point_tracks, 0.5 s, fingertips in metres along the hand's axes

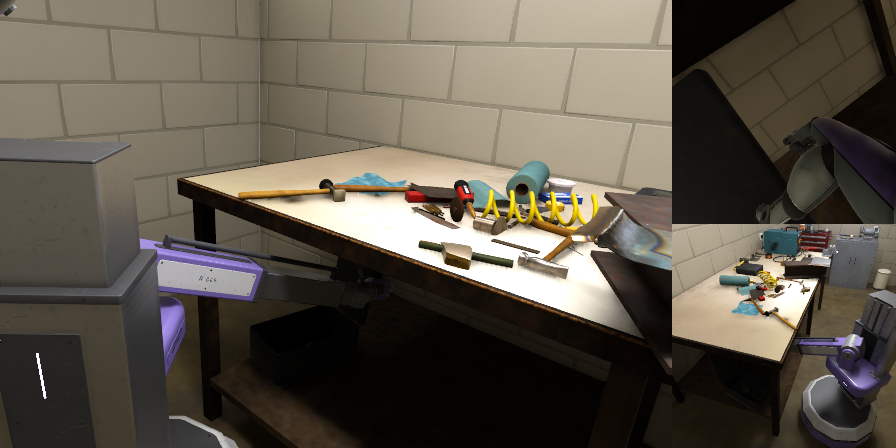R 142 209 1749, -19 -2 98, 98 -1 19, 84, tips 15 -2 122, 21 97 121, 4 97 123, -12 98 120, -28 96 102. Camera 1077, 5 -94 -33
0: (383.2, 284.7, 1.631)
1: (359.9, 280.3, 1.739)
2: (387.4, 279.4, 1.759)
3 thumb: (0.015, -0.002, 0.122)
4 index: (0.021, 0.097, 0.121)
5 middle: (0.004, 0.097, 0.123)
6 ring: (-0.012, 0.098, 0.120)
7 little: (-0.028, 0.096, 0.102)

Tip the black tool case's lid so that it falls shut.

0: (376.8, 279.8, 1.662)
1: (354.4, 275.9, 1.771)
2: (381.4, 274.7, 1.790)
4 index: (0.021, 0.097, 0.122)
7 little: (-0.028, 0.096, 0.101)
